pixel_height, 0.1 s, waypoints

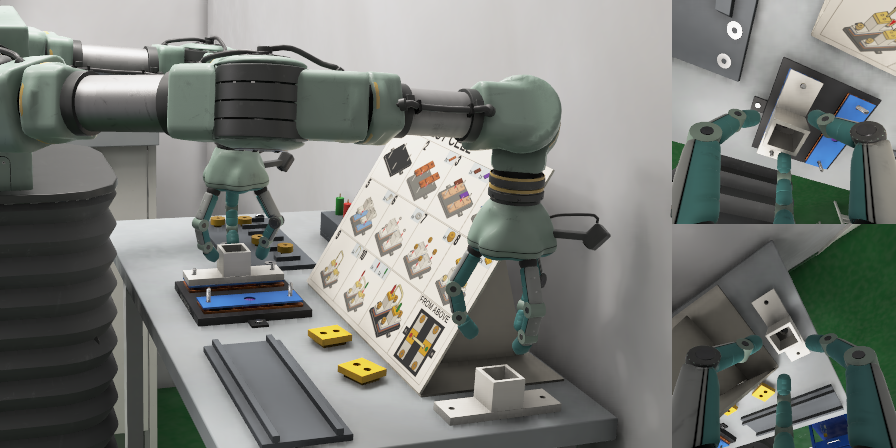R 204 436 1169, 0 100 0, -65 0 -76, 56, tips 0 -36 146, 32 18 147, -31 18 147. L -126 466 1548, 1 100 1, 94 -1 -33, 62, tips 0 39 146, 33 -19 147, -34 -19 146. Base. Camera 535, 1 27 96, 100 -4 0

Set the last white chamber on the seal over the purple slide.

R503328099t500500500i500500500m500500500 L235229093498500501499t500500500i500500500m500500500 B499501500
